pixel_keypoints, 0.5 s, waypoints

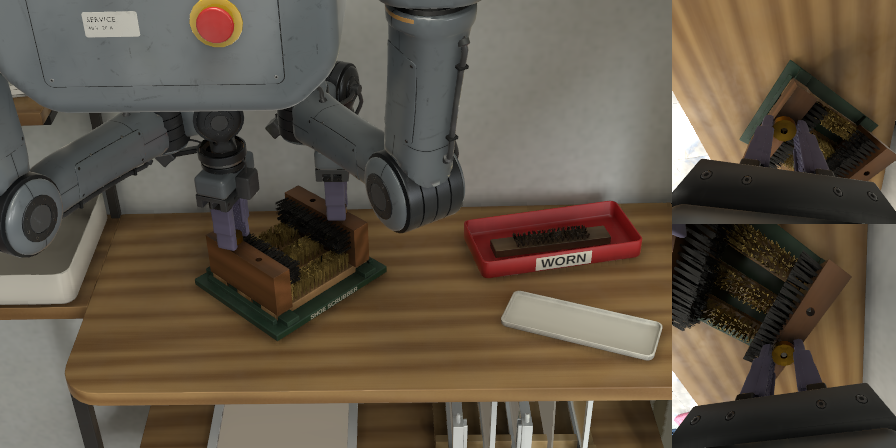R 2 -28 1581, 5 82 56, 8 -57 82, 27. L -153 15 1527, 5 82 57, 39 -54 75, 29. Base. Camera 985, -5 -82 -57

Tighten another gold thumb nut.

R496373501494475511506470491 L388411499403512488389514511 B500500500
